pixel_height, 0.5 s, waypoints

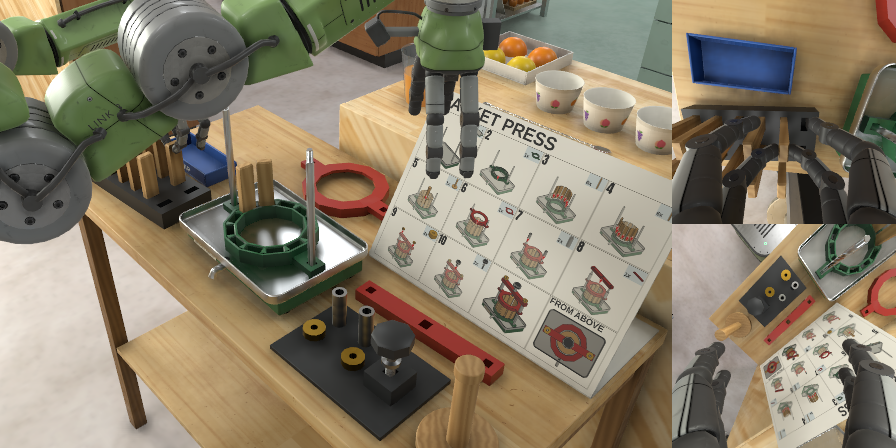R 123 384 721, 0 100 0, -4 0 100, 126, tips 18 -74 147, 18 74 147, -18 74 147, -18 -74 147. L -281 611 1119, 0 100 0, 74 0 -68, 53, tips 18 34 147, 18 -34 147, -18 -11 148, -18 11 148. Base. Camera 728, 0 58 81, 100 -1 0

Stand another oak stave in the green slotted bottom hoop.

R438132344500500500500m500500500 L175101192500501500501i500499500m500518492r500482492 B500500500
